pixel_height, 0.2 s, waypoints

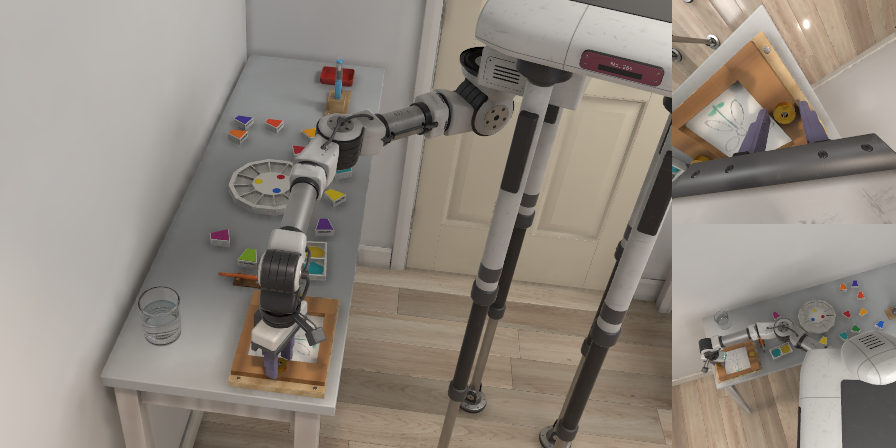R -45 1052 904, 0 100 0, -48 0 -88, 41. Base. Camera 1099, 3 63 78, 100 -5 0

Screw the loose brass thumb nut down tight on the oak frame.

R278361047501446500500 B500500500
